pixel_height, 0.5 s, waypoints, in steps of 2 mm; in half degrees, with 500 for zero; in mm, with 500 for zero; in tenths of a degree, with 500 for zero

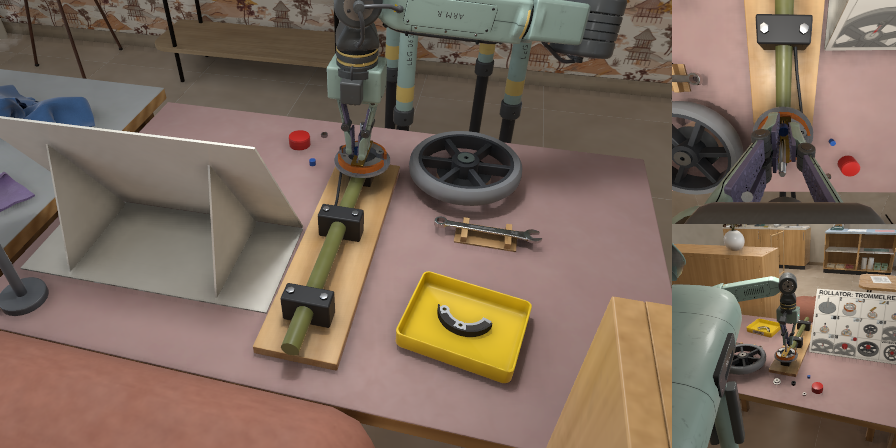R 21 543 819, 0 100 -1, -97 0 25, 10. Base. Camera 1459, -2 66 75, 100 3 0

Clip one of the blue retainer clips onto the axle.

R357154447500500500490 B500500500
